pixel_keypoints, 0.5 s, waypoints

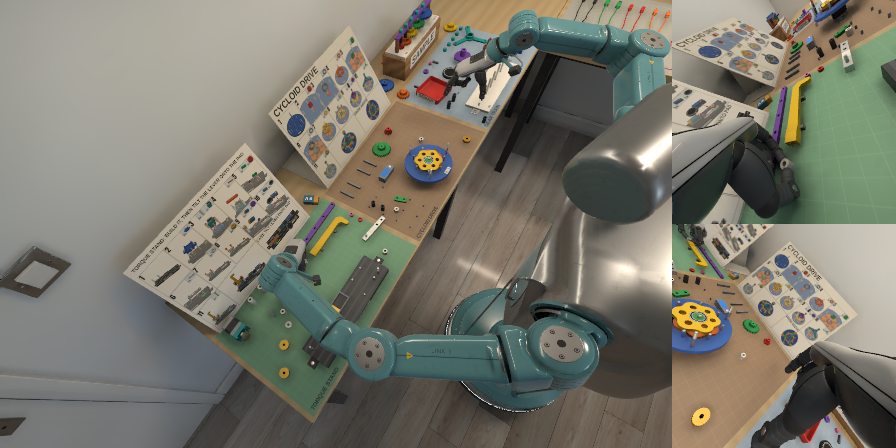R 387 -395 1040, 13 47 87, -95 -19 25, 62, tips 15 -6 124, 15 99 125, 6 44 74. L -94 113 1001, 13 47 87, -1 88 -47, 2, tips 17 -33 107, 18 -58 108, 6 -43 68. Base. Camera 916, -13 -47 -87

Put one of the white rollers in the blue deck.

R634252500638307501614303499t500501500i500499500m500500500 L453507418464539429464533425t500499499i501503498m500500499 B500500500
